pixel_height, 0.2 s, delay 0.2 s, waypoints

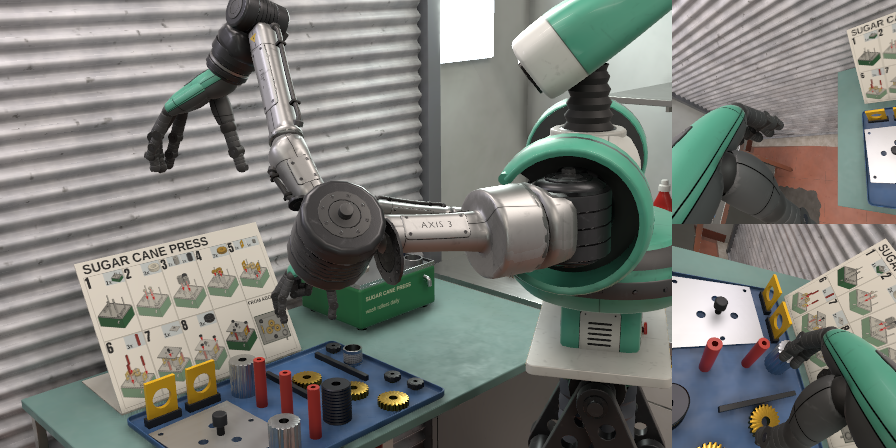R -75 567 1440, 0 100 -9, -100 -1 -7, 74, tips 15 3 124, 24 92 125, 6 92 125, -10 40 66, -21 39 59. L -194 213 1127, 0 100 0, 95 0 -33, 96, tips 15 12 123, 21 -106 124, 4 -106 125, -13 -107 122, -28 -104 102. Base. Camera 739, -1 26 96, 100 4 0

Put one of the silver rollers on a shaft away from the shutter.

R295345151503489501498t500501500i500498500m500498500r500501501l500500500 L201161527500500500500 B500500500
